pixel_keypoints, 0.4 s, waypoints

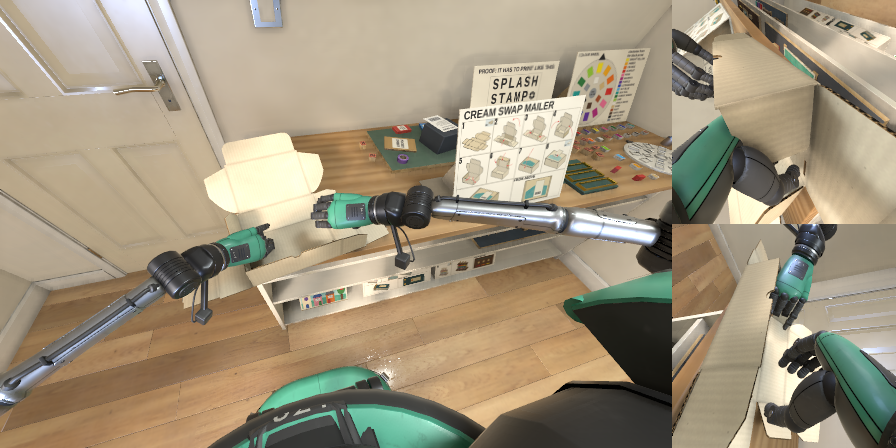R -9 -9 563, -31 2 95, -95 4 -31, 49, tips 16 15 124, 21 79 125, 4 79 126, -12 79 122, -28 81 109. L -216 48 585, -26 -20 95, -96 11 -24, 14, tips 19 -31 120, 17 -86 125, 6 -33 87, -9 -30 82, -28 -88 109. Base. Head -14 45. Camera 1309, 3 -63 -77

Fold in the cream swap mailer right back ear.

R494466383503491401476485429t500502500i500497500m500497500r500498500l500498500 L413554514409531508426529512t500503500i500497500m500498501r499498501l501500500 B500500500 E500500
